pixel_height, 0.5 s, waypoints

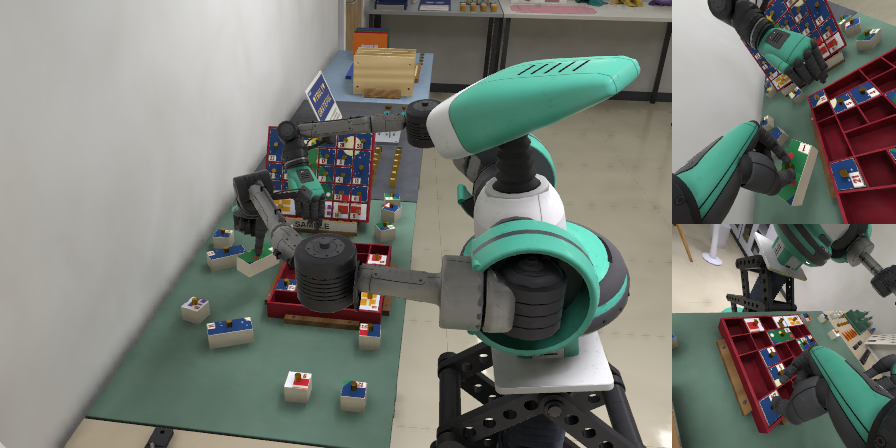R -55 726 1404, 1 100 1, 43 0 -90, 10, tips 15 29 124, 15 65 126, 7 43 74, -10 40 66, -22 39 60. L -171 704 1241, -7 100 0, 14 1 -99, 1, tips 15 -34 125, 16 -57 126, 7 -44 68, -10 -41 60, -22 -40 54. Base. Camera 826, 0 46 89, 100 0 0

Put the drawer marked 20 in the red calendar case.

R296212099500587500499t500500500i500501500m499500500r500500500l500500500 L302244122503580506499t501494498i501507498m500500501r500500500l500500500 B500500500
